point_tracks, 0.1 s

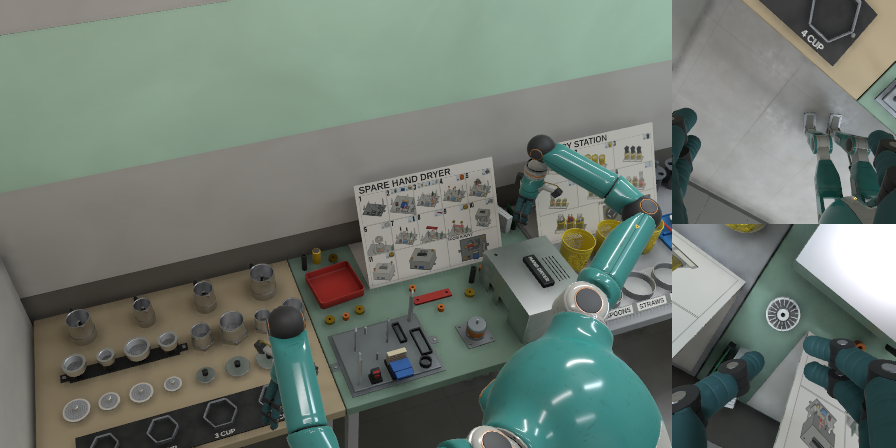R 538 -26 1996, 0 73 68, -53 58 -62, 30, tips 0 -24 146, 12 23 146, -12 23 147. L -92 361 1473, 1 74 68, 59 -55 59, 126, tips 0 75 145, 12 -74 147, -12 -74 147. Base. Camera 2346, -1 -74 -68
0: (531.8, 181.2, 1.914)
1: (527.0, 208.9, 2.011)
2: (520.6, 218.8, 1.980)
3: (0.000, -0.024, 0.146)
4: (0.012, 0.023, 0.146)
5: (-0.012, 0.023, 0.147)
10: (288.1, 360.1, 1.392)
11: (312.3, 371.1, 1.516)
12: (268.8, 419.6, 1.430)
13: (0.000, 0.075, 0.145)
14: (0.012, -0.074, 0.147)
15: (-0.012, -0.074, 0.147)
base: (0.000, 0.000, 0.000)

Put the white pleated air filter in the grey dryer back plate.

0: (530.2, 180.1, 1.924)
1: (525.2, 207.6, 2.021)
2: (519.5, 217.7, 1.990)
10: (288.1, 360.1, 1.392)
11: (312.3, 371.1, 1.516)
12: (268.9, 419.5, 1.430)
